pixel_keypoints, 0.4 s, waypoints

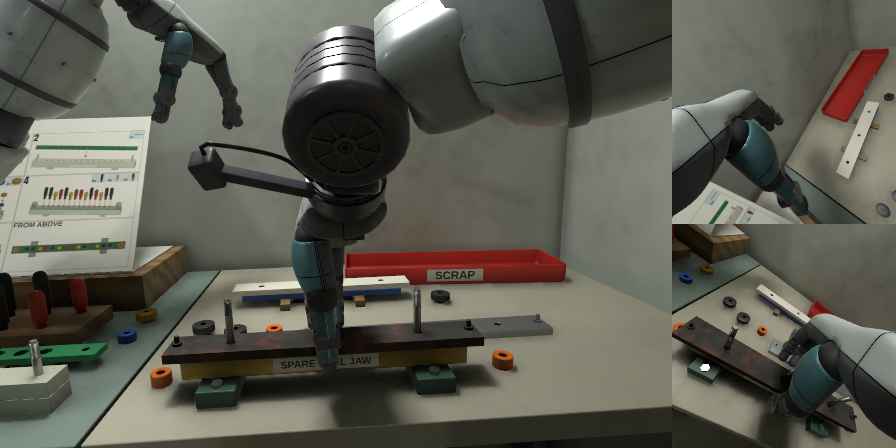R -10 115 428, 4 98 20, -5 -20 98, 59, tips 21 18 153, 33 97 155, 9 98 154. L -219 -176 639, 3 98 17, -53 16 -83, 119, tips 21 14 152, 30 -130 154, 6 -130 154. Base. Camera 242, -3 -98 -17

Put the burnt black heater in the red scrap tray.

R484495500490681513489637488t500505500i500495500m500495500 L357218500 B500500500
